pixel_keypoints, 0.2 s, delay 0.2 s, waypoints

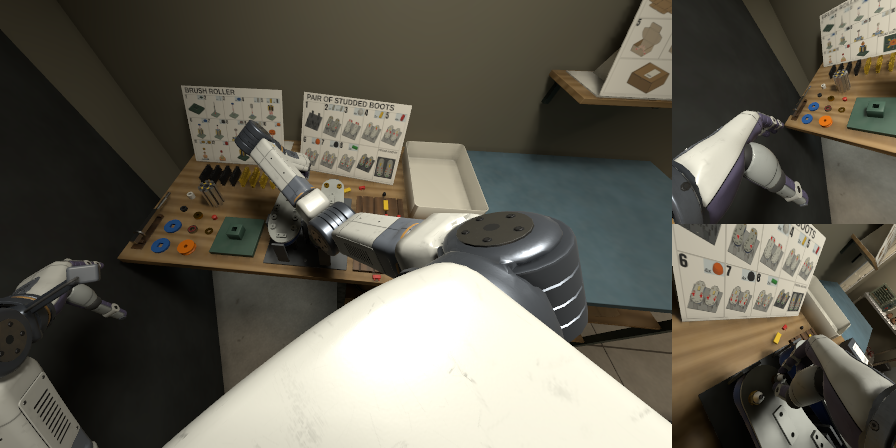R -124 -152 773, 0 58 81, 92 -33 23, 4, tips 14 33 124, 16 59 125, 7 45 63, -10 42 56, -22 42 51. L -437 125 425, -5 41 91, 69 67 -27, 96, tips 15 12 123, 21 -106 124, 4 -106 125, -13 -107 122, -28 -104 102. Base. Head -40 54. Camera 671, 0 -58 -81

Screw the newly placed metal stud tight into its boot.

R458388497458435495468430499t500496500i500504500m500500500r500500500l501499500 L195578500284632498258564500 B500500500 E504500
